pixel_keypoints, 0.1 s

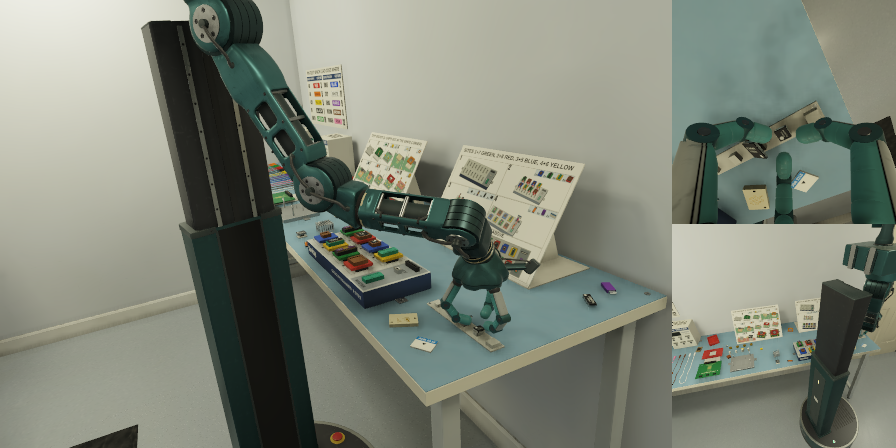R 278 193 848, 11 94 32, -63 32 -71, 31, tips 0 -24 137, 20 12 136, -20 12 137. Base. Camera 509, -11 -94 -32

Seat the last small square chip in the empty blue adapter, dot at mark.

R642565501648638503636660498t500500500i500500500m500500500 B500500500
